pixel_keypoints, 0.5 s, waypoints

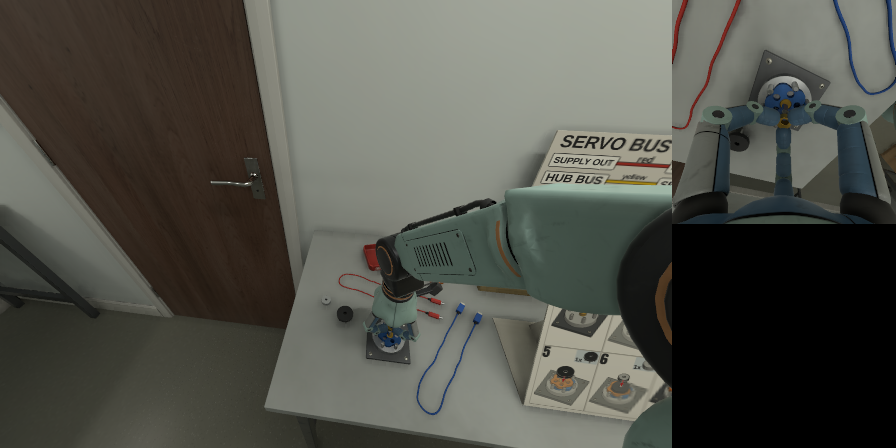R 123 237 591, 4 75 66, -23 65 -72, 12, tips 0 -14 132, 12 6 132, -12 7 132. Base. Camera 625, 0 -75 -66

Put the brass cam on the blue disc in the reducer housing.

R557618518552653509551665524t500503498i495498497m503498498
